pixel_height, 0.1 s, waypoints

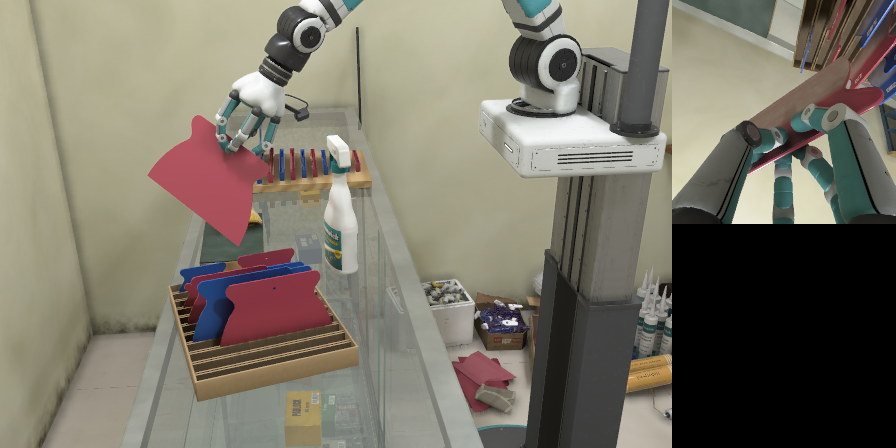R -209 385 1259, -56 82 -11, -32 -34 -88, 1, tips 0 -8 145, 24 -9 145, 6 6 144, -6 7 144, -24 -8 146. Base. Camera 696, -1 40 92, 100 2 0

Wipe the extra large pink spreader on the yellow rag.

R230152272478519517499t500512492i501503500m491490492r509490492l499503500 B500500500
